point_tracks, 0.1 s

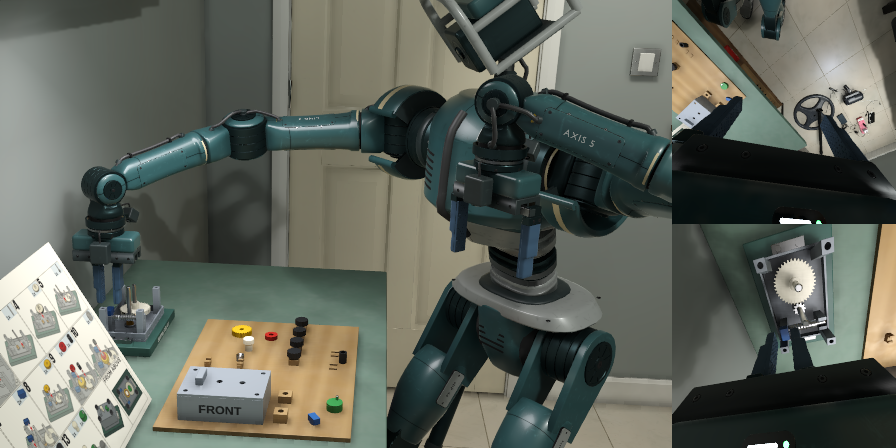R -416 132 1481, -4 95 30, 100 5 -5, 20. L 208 42 1088, -3 95 30, 60 26 -76, 110. Base. Camera 671, 3 -95 -30
0: (105.2, 232.7, 1.446)
1: (97.7, 294.3, 1.482)
2: (119.0, 295.5, 1.480)
10: (497.1, 167.2, 1.052)
11: (526.6, 268.4, 1.038)
12: (455.0, 240.8, 1.137)
base: (0.000, 0.000, 0.000)

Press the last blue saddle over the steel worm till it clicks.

0: (113.5, 219.1, 1.422)
1: (105.6, 282.1, 1.458)
2: (127.5, 283.1, 1.457)
10: (497.5, 167.1, 1.052)
11: (526.9, 268.4, 1.038)
12: (455.3, 240.7, 1.137)
